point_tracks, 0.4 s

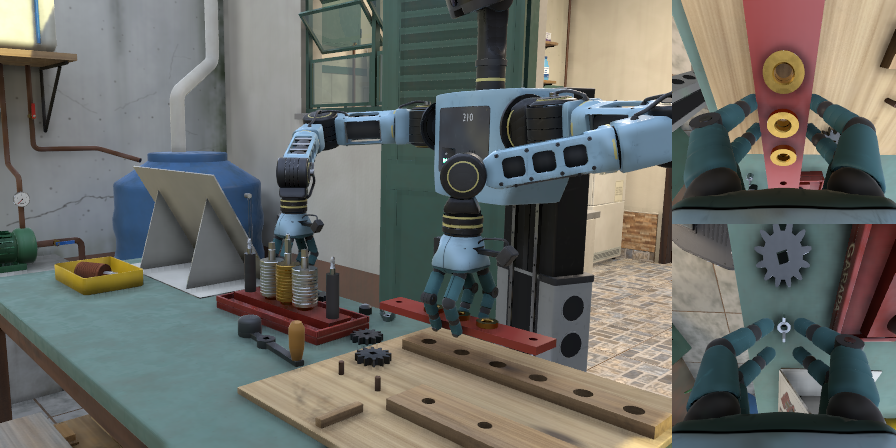R -93 106 1385, -1 99 16, -73 10 -68, 20, tips 19 -18 131, 19 18 131, -19 18 131, -19 -18 131. L 187 146 942, 0 99 15, -75 10 -65, 45, tips 19 30 130, 19 -31 131, -19 -31 131, -19 30 131. Base. Camera 363, 0 -99 -15
0: (292.9, 217.3, 1.366)
1: (299.9, 269.2, 1.399)
2: (286.2, 271.9, 1.372)
3: (0.019, -0.018, 0.131)
4: (0.019, 0.018, 0.131)
5: (-0.019, 0.018, 0.131)
6: (-0.019, -0.018, 0.131)
10: (460.9, 241.7, 0.924)
11: (444.7, 323.9, 0.921)
12: (471.3, 315.4, 0.963)
13: (0.019, 0.030, 0.130)
14: (0.019, -0.031, 0.131)
15: (-0.019, -0.031, 0.131)
16: (-0.019, 0.030, 0.131)
base: (0.000, 0.000, 0.000)

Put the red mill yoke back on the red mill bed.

0: (293.1, 217.3, 1.369)
1: (300.1, 269.2, 1.400)
2: (286.5, 271.9, 1.373)
5: (-0.019, 0.019, 0.131)
10: (419.9, 178.4, 0.961)
11: (407.6, 256.5, 0.963)
12: (428.5, 252.3, 0.996)
13: (0.019, -0.006, 0.115)
14: (0.019, 0.021, 0.100)
15: (-0.019, 0.021, 0.100)
16: (-0.019, -0.021, 0.100)
